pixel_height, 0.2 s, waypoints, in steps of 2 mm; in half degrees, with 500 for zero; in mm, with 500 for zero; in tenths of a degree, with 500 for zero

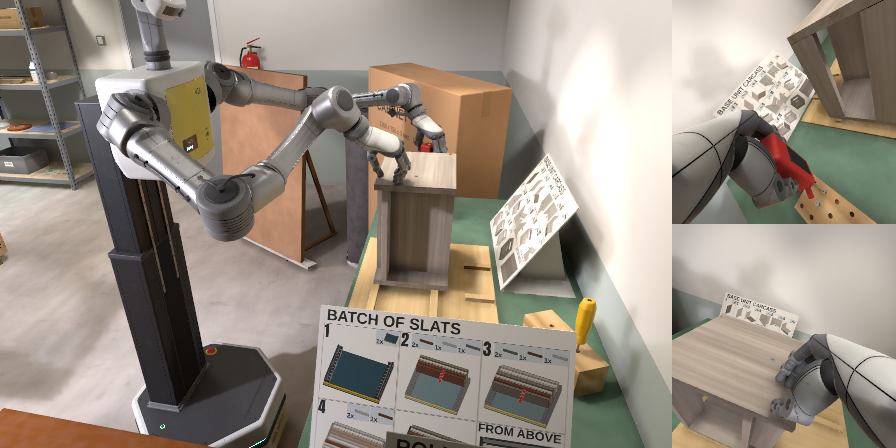R 119 433 1130, 11 93 34, 97 -3 -24, 24, tips 15 31 134, 24 70 136, 7 71 135, -11 71 131. L 299 553 1556, 2 100 -2, -68 3 73, 35, tips 14 -25 134, 24 -75 135, 8 -77 136, -12 -69 131. Base. Camera 1509, -1 45 89, 100 3 0

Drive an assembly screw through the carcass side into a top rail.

R388177531503500503501t500500500i500500500m500500500r498513504 L428159477500500500485t497450476i498531488m498518494r501505498 B500500500
